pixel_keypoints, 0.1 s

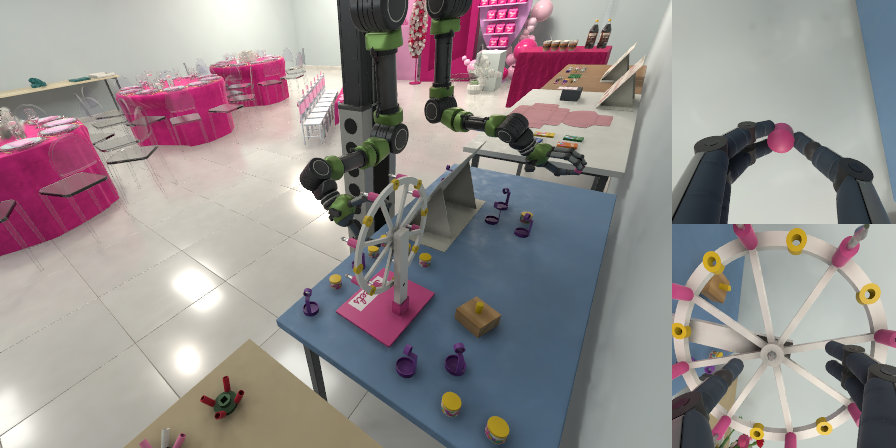R 113 0 822, 81 33 -48, 15 -91 -38, 89, tips 0 -53 145, 12 52 146, -12 53 147. L 765 -176 1014, 73 48 -48, 24 48 85, 17, tips 0 16 144, 12 -18 145, -12 -18 146. Base. Camera 740, -9 -83 -55

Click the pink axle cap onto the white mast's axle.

R501463482534511485547463525t500512500i500487500m500488500 L699395500737419494740412506t500481492i500516493m500515494 B500500500
